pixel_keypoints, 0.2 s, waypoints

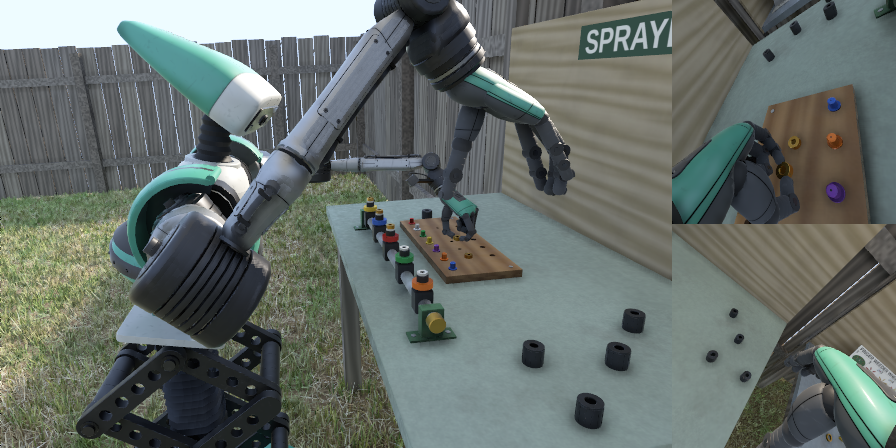R 185 -44 528, 5 95 30, 99 -9 9, 96, tips 15 -12 123, 21 106 124, 4 106 125, -13 107 122, -28 104 102. L 327 45 1231, 5 95 30, -64 -20 74, 7, tips 18 -31 106, 18 -62 108, 6 -44 69, -10 -40 61, -21 -40 55. Base. Camera 485, -5 -95 -31

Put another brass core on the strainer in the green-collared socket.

R664279500t500500500i500500500 L614449467610515466616517471t500497499i501505498m500500497r500500497l500500498 B500500500
